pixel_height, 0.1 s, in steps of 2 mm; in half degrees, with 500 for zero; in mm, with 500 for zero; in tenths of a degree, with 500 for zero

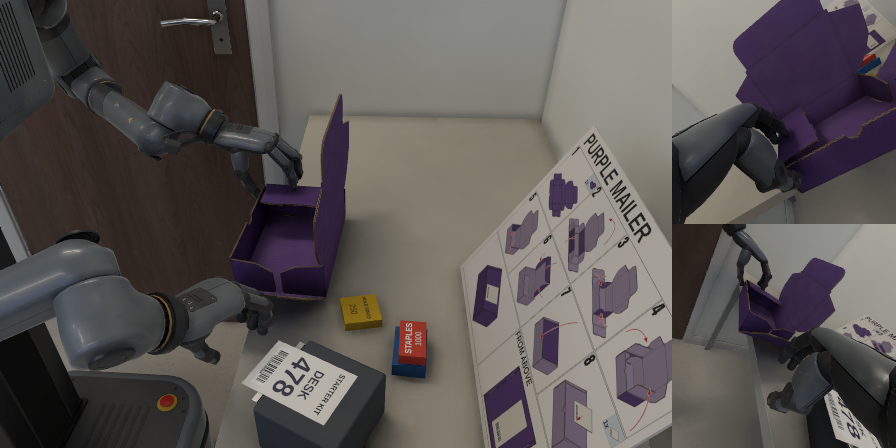R -152 552 512, 16 96 22, 60 -27 75, 46, tips 17 15 124, 26 78 125, 6 78 125, -15 78 121. L -122 546 862, 37 92 -12, -92 38 9, 54, tips 17 -11 124, 27 -82 124, 6 -81 121, -15 -75 121. Base. Camera 1394, -1 59 81, 100 2 0

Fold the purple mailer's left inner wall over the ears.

R241315427502496499501t500500500i500500500m500500500r500500500 L276194415500501506499t500499500i500502500m500500503r500500500 B500500500
